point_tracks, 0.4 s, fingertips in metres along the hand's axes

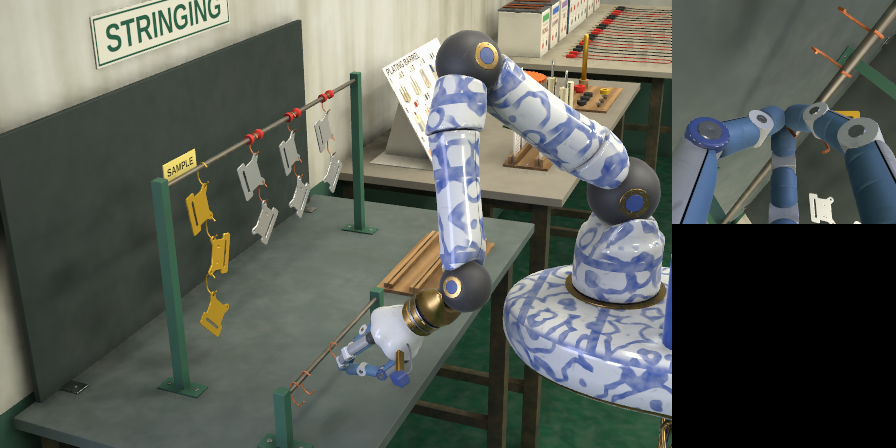R 21 218 1473, -65 52 56, -64 -77 -2, 0, tips 0 -7 146, 8 4 146, -7 4 147. Base. Camera 855, -4 -92 -38
0: (401.2, 327.4, 1.406)
1: (352.6, 367.2, 1.473)
2: (344.5, 357.4, 1.473)
3 thumb: (0.000, -0.007, 0.146)
4 index: (0.008, 0.004, 0.146)
5 middle: (-0.007, 0.004, 0.147)
base: (0.000, 0.000, 0.000)

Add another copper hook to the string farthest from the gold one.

0: (399.4, 318.2, 1.411)
1: (352.2, 358.7, 1.479)
2: (344.0, 349.1, 1.479)
4 index: (0.004, 0.003, 0.145)
5 middle: (-0.003, 0.002, 0.145)
